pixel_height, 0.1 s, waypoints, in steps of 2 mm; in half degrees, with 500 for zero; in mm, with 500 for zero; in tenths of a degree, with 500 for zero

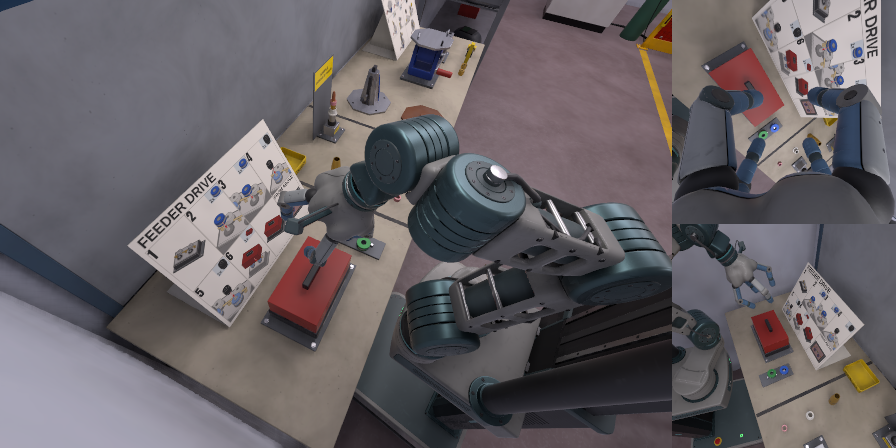R 0 437 301, -35 90 27, 18 -22 96, 84, tips 0 -49 158, 54 0 158, 0 54 158, -54 0 158. Base. Camera 1529, 6 82 57, 100 -7 0

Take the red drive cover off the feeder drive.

R312230536493481481475t500509500i483500500m500483500r517500500 B500500500
